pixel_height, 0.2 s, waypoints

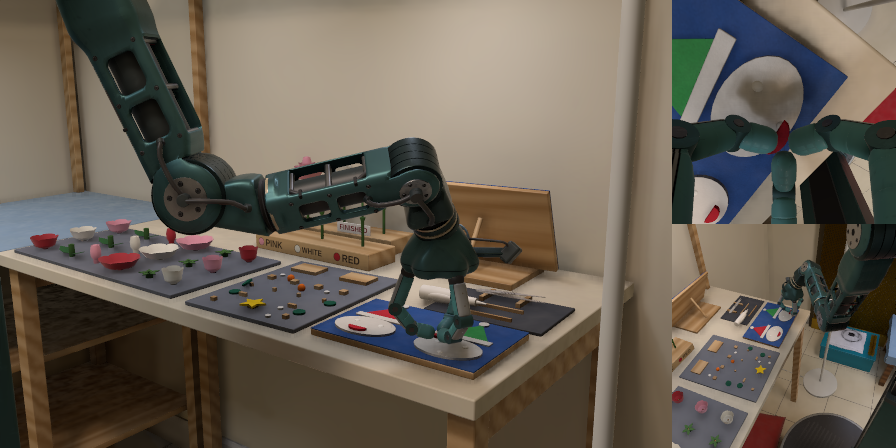R 130 352 891, 0 100 -1, -59 0 -81, 10, tips 0 -15 136, 11 7 136, -11 6 135. Base. Camera 387, 0 21 98, 100 2 0

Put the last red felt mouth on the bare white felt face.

R437349020500499500490t500506495i497495496m503495496 B500500500
